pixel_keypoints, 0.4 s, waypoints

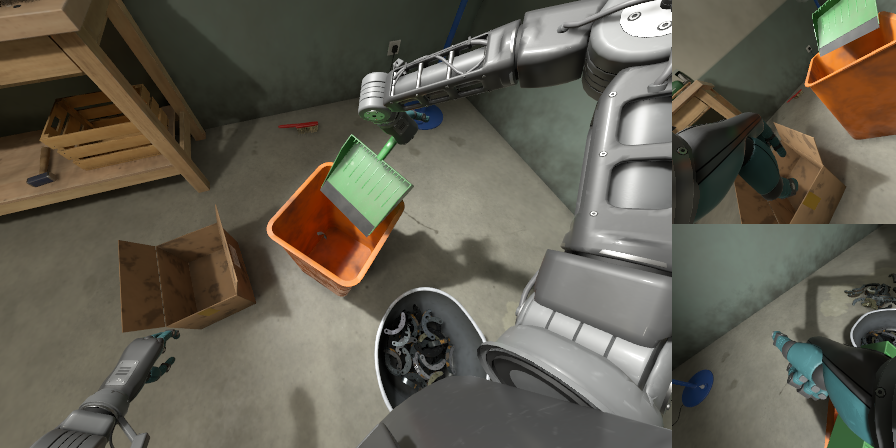R 186 -293 670, 3 -38 92, 81 55 20, 0, tips 68 94 79, 22 38 60, 5 37 61, -12 40 67. L -385 293 527, -9 29 95, -2 96 -29, 22, tips 15 -21 124, 15 -73 125, 6 -44 74, -10 -41 66. Base. Head -38 63. Camera 1155, 0 -45 -89

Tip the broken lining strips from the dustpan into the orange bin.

R545353459533341452539345453t497502500i500504500m500501496r500500496 L299707500335702498340667502t500500501i500500500m500500500r500500499 B500500500 E504500
